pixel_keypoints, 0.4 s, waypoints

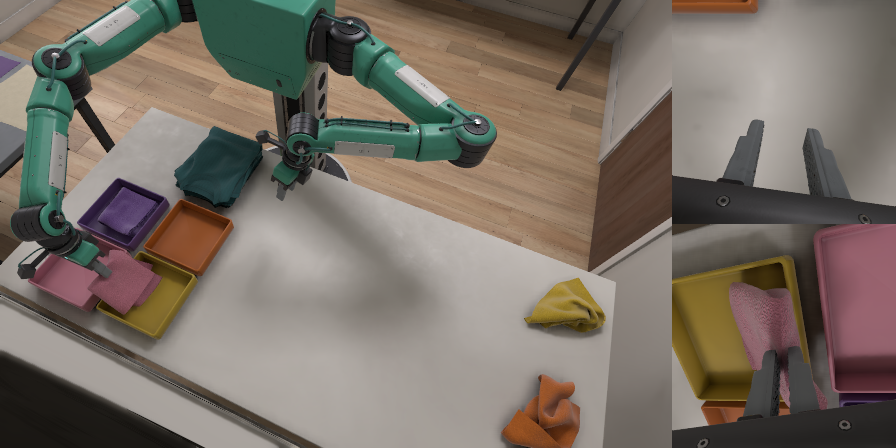R -577 117 992, 17 57 80, -90 -25 37, 9. L -131 -87 1046, -28 52 80, 51 -63 59, 35. Base. Camera 1049, 4 -50 -86

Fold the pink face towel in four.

R219519523259561518253558516 L459403500455440500443458500 B500499500
